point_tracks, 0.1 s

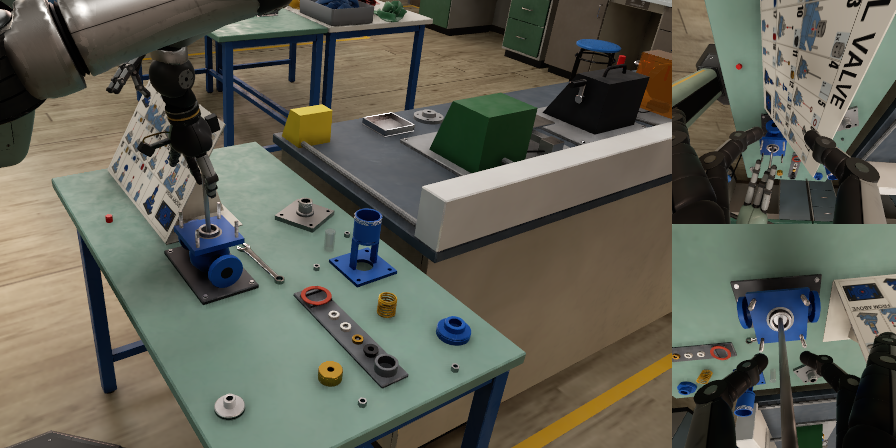R -257 -80 1231, 10 75 65, -56 -50 66, 36, tips 0 -28 145, 23 100 132, 0 26 146, -23 102 130. L -394 -304 1414, 8 95 31, 83 -23 51, 47, tips 0 33 145, 23 -103 129, 0 -32 147, -23 -103 129. Base. Camera 778, 7 -86 -50
0: (187.9, 129.9, 1.153)
1: (209.6, 188.7, 1.212)
2: (197.6, 175.7, 1.250)
3: (0.000, -0.028, 0.145)
4: (0.023, 0.100, 0.132)
5: (0.000, 0.026, 0.146)
6: (-0.023, 0.102, 0.130)
10: (150.4, 31.8, 1.377)
11: (173.7, 85.7, 1.431)
12: (144.7, 89.4, 1.397)
13: (0.000, 0.033, 0.145)
14: (0.023, -0.103, 0.129)
15: (0.000, -0.032, 0.147)
16: (-0.023, -0.103, 0.129)
base: (0.000, 0.000, 0.000)

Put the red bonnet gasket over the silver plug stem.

0: (187.8, 129.0, 1.152)
1: (209.5, 187.9, 1.212)
2: (197.4, 174.9, 1.249)
3: (0.000, -0.028, 0.144)
4: (0.023, 0.103, 0.129)
5: (0.000, 0.027, 0.146)
6: (-0.023, 0.102, 0.129)
10: (150.3, 31.8, 1.377)
11: (173.8, 85.6, 1.431)
12: (144.5, 89.4, 1.396)
14: (0.023, -0.102, 0.129)
15: (0.000, -0.032, 0.146)
16: (-0.023, -0.102, 0.129)
